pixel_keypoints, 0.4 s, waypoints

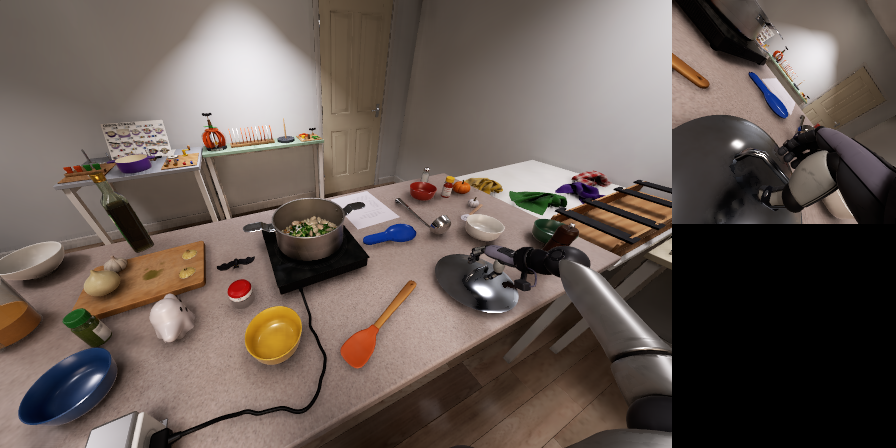R 424 131 662, -10 66 75, -40 -71 58, 44, tips 12 11 104, 17 67 105, 3 68 105, -10 67 102. Base. Head -24 35. Camera 1466, 0 -81 -58

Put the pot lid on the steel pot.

R668530501648576506634555496t500506500i500495500m500495500r500495500
